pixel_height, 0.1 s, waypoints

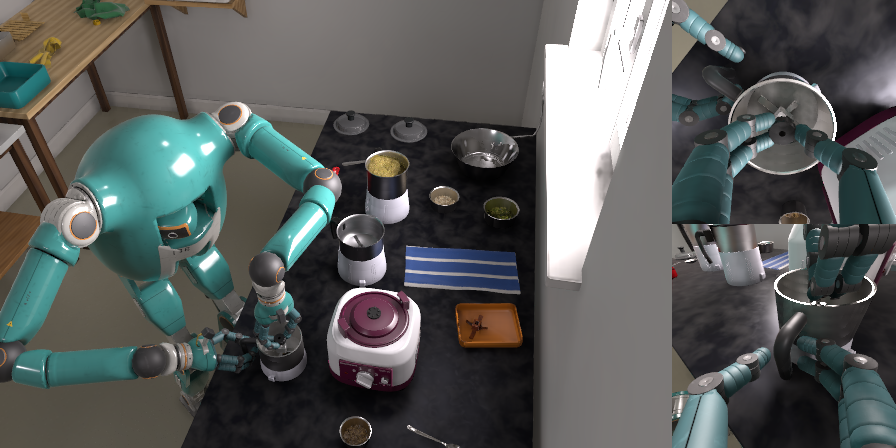R -281 1195 851, 81 41 42, 45 1 -89, 27, tips 0 -22 146, 12 21 147, -12 21 147. L -197 1149 842, 0 100 0, 85 0 53, 18, tips 0 18 144, 12 -17 146, -12 -17 146. Base. Camera 1244, -4 69 73, 100 6 0

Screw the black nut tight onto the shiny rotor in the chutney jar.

R246346049500500500499t500500500i500500500m500500500 L279337091500501500485t500483493i500516494m500515494 B500500500
